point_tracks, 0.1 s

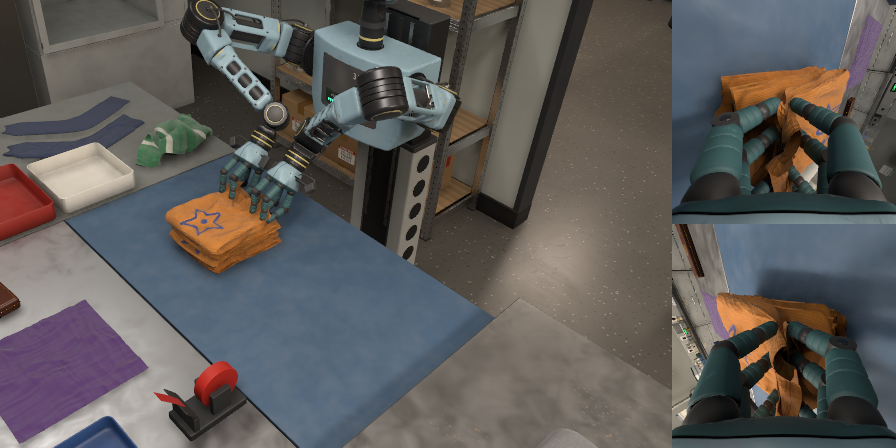R -260 -78 1592, -51 86 0, 45 26 85, 7, tips 19 -13 130, 19 10 130, -19 11 130, -19 -13 130. L -176 -25 1531, -54 84 3, -45 -26 -85, 7, tips 18 13 130, 19 -10 129, -19 -12 130, -19 13 131. Base. Camera 994, 7 -80 -60
0: (254.9, 150.0, 1.592)
1: (227.2, 190.0, 1.581)
2: (233.6, 193.3, 1.603)
3: (0.019, -0.013, 0.130)
4: (0.019, 0.010, 0.130)
5: (-0.019, 0.011, 0.130)
6: (-0.019, -0.013, 0.130)
10: (288.5, 170.2, 1.528)
11: (258.3, 210.9, 1.520)
12: (264.4, 214.0, 1.543)
13: (0.018, 0.013, 0.130)
14: (0.019, -0.010, 0.129)
15: (-0.019, -0.012, 0.130)
16: (-0.019, 0.013, 0.131)
base: (0.000, 0.000, 0.000)

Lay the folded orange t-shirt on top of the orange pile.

0: (254.1, 149.6, 1.588)
1: (223.7, 188.4, 1.568)
2: (235.2, 194.3, 1.609)
3: (0.019, -0.022, 0.131)
4: (0.019, 0.023, 0.131)
5: (-0.019, 0.023, 0.131)
6: (-0.019, -0.022, 0.131)
10: (287.4, 169.3, 1.524)
11: (254.4, 208.8, 1.507)
12: (265.7, 214.4, 1.548)
13: (0.018, 0.021, 0.131)
14: (0.019, -0.023, 0.131)
15: (-0.019, -0.024, 0.131)
16: (-0.019, 0.023, 0.131)
